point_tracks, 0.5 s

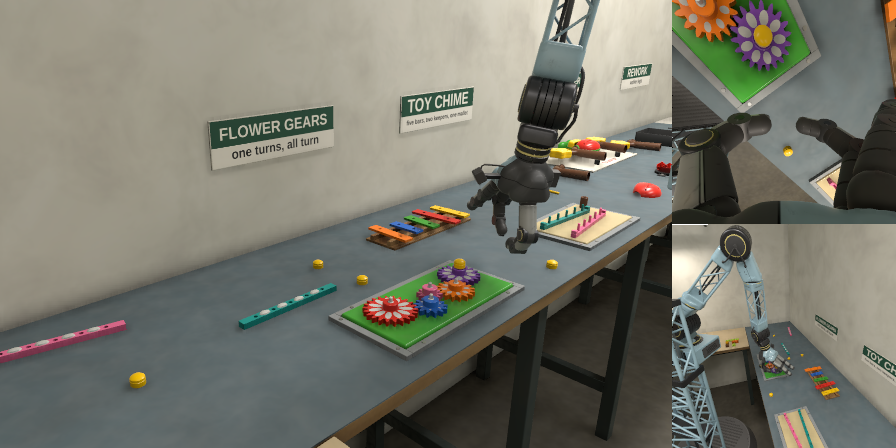R 333 31 1104, -10 86 50, -11 -51 85, 30, tips 0 -28 158, 30 122 159, 0 25 160, -30 124 157. Base. Camera 478, 0 -94 -33
0: (521.2, 183.8, 1.045)
1: (509.7, 245.5, 1.083)
2: (500.3, 232.0, 1.126)
3: (0.000, -0.028, 0.158)
4: (0.030, 0.122, 0.159)
5: (0.000, 0.025, 0.160)
6: (-0.030, 0.124, 0.157)
base: (0.000, 0.000, 0.000)

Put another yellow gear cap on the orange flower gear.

0: (557.9, 184.1, 1.098)
1: (553.0, 245.2, 1.122)
2: (543.3, 234.7, 1.168)
4: (0.030, 0.125, 0.156)
5: (0.000, 0.026, 0.160)
6: (-0.030, 0.125, 0.157)
